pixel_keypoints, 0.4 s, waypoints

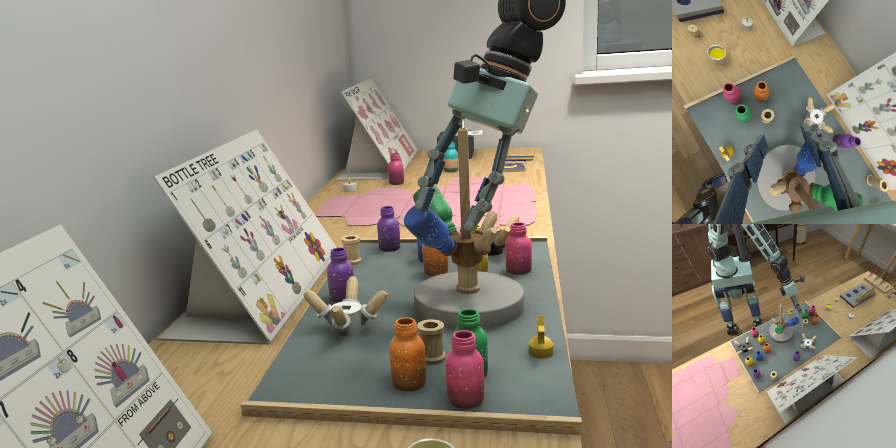R 155 -25 933, -35 92 15, -82 -38 42, 60. Base. Camera 458, -8 -96 -28

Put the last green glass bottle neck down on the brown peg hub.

R702423485673549437628516469
